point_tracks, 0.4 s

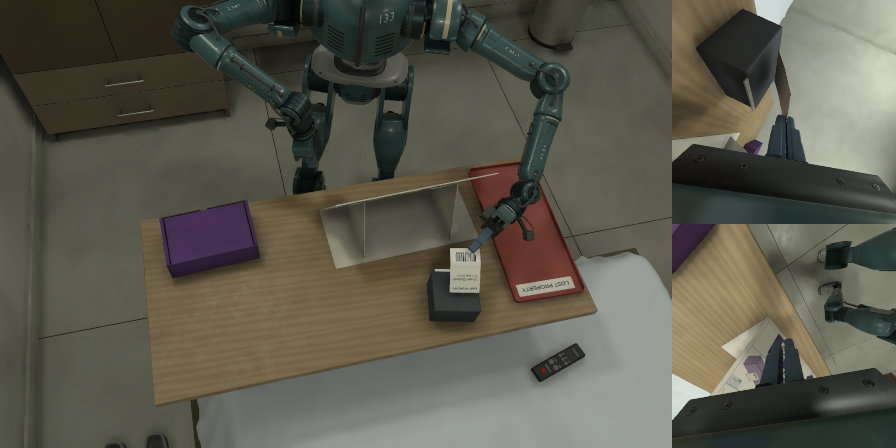R -64 -167 1601, 15 52 84, 9 -86 51, 5. L 349 61 1530, -70 69 -20, 2 -26 -97, 0. Base. Camera 2283, 4 -50 -86
0: (302.2, 131.2, 1.500)
1: (310.4, 164.1, 1.595)
2: (311.4, 156.7, 1.607)
10: (502.9, 214.7, 1.553)
11: (473.4, 246.0, 1.520)
12: (471.5, 247.8, 1.539)
base: (0.000, 0.000, 0.000)

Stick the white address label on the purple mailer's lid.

0: (302.3, 131.3, 1.500)
1: (310.5, 164.6, 1.594)
2: (311.6, 156.4, 1.608)
10: (533.2, 199.0, 1.510)
11: (503.0, 232.1, 1.484)
12: (501.6, 234.4, 1.503)
